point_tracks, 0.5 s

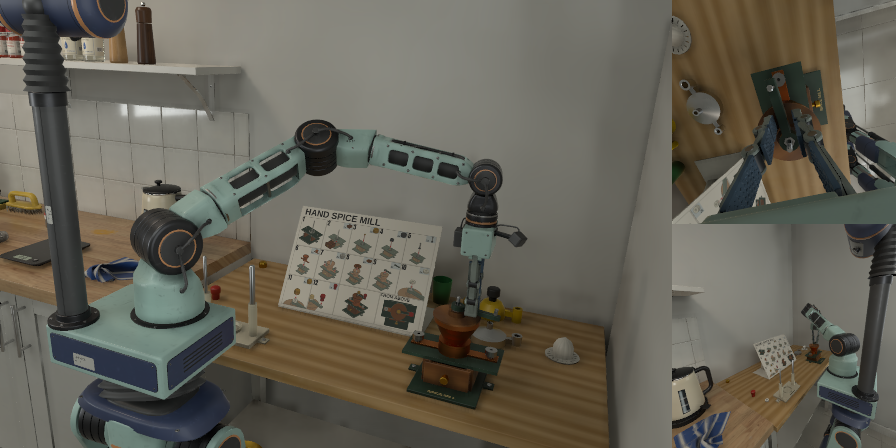R 297 172 1216, -2 95 30, -38 27 -89, 26. Base. Camera 706, 3 -96 -29
0: (477.1, 250.5, 1.180)
1: (473.4, 298.3, 1.236)
2: (470.0, 306.7, 1.195)
base: (0.000, 0.000, 0.000)

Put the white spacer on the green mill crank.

0: (476.6, 236.2, 1.172)
1: (473.0, 284.9, 1.229)
2: (469.5, 293.0, 1.188)
